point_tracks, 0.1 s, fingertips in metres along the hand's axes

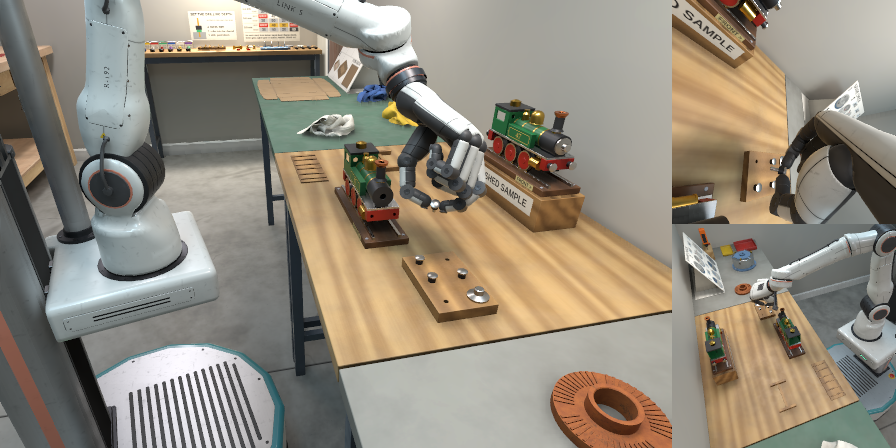R 156 -19 680, -20 98 8, 92 21 -33, 2, tips 24 49 155, 26 82 157, 9 62 97, -14 59 86, -30 57 78. Base. Camera 1260, 1 -88 -48
0: (449.2, 136.1, 0.671)
1: (425.9, 209.5, 0.684)
2: (439.7, 212.3, 0.677)
3 thumb: (0.024, 0.049, 0.155)
4 index: (0.026, 0.082, 0.157)
5 middle: (0.009, 0.062, 0.097)
6 ring: (-0.014, 0.059, 0.086)
7 little: (-0.030, 0.057, 0.078)
base: (0.000, 0.000, 0.000)

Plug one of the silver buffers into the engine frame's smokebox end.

0: (441.3, 125.6, 0.657)
1: (423.8, 201.8, 0.682)
2: (436.5, 203.5, 0.676)
3 thumb: (0.024, 0.051, 0.154)
4 index: (0.025, 0.080, 0.156)
5 middle: (0.009, 0.063, 0.097)
